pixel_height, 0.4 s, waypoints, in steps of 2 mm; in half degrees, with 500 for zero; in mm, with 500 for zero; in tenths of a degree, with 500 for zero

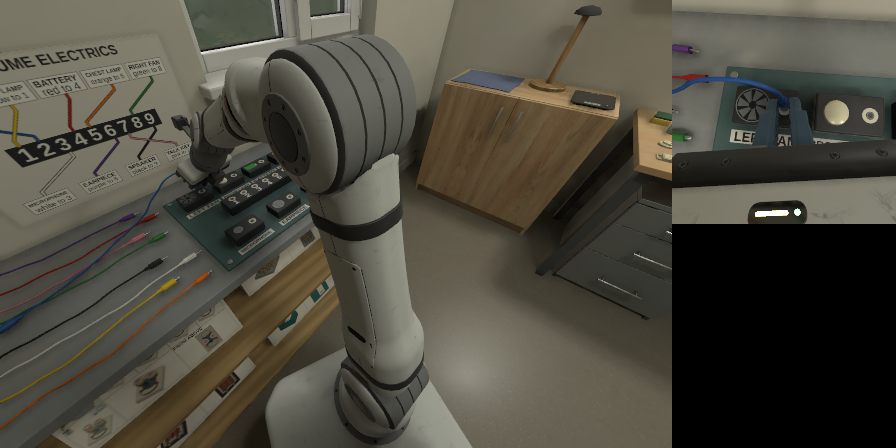R -357 383 524, -55 76 33, 51 0 86, 11. Base. Camera 1245, 0 71 70, 100 0 0

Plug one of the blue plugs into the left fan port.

R200184428500500500489 B500500500
